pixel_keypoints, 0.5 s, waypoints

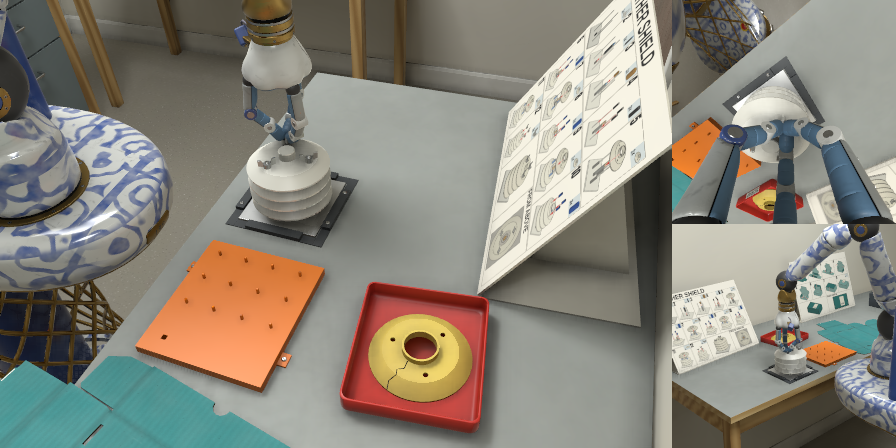R -72 -133 882, 6 72 69, 100 -10 2, 0, tips 0 -8 144, 6 3 144, -6 7 145. Base. Camera 614, -6 -72 -69

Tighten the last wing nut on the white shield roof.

R437251499445358507450370491t500503499i494497497m506493495 B500500500
